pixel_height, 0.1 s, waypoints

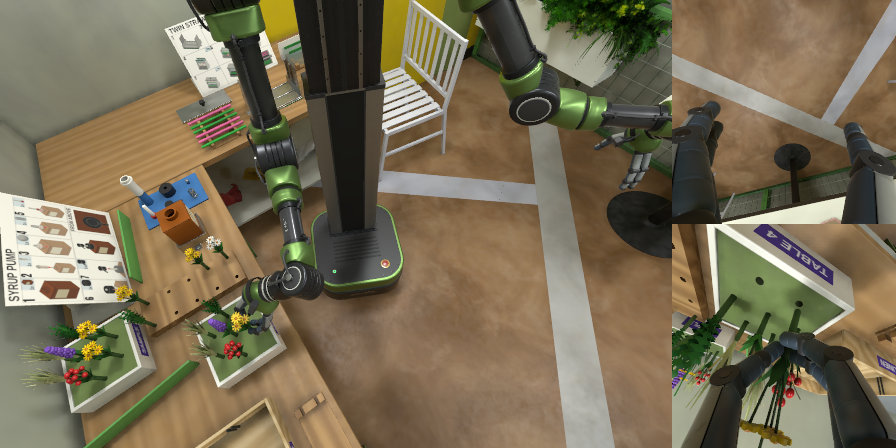R -283 788 173, -45 82 -36, 86 29 -42, 0, tips 0 -9 146, 12 4 146, -12 12 147. L 753 751 599, 0 100 0, -13 0 99, 126, tips 0 75 145, 12 -74 147, -12 -74 147. Base. Camera 942, -7 86 50, 100 8 0

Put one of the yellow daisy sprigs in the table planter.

R250323148499501501500t500503499i500500500m500495498 L612164191500500500500 B500500500
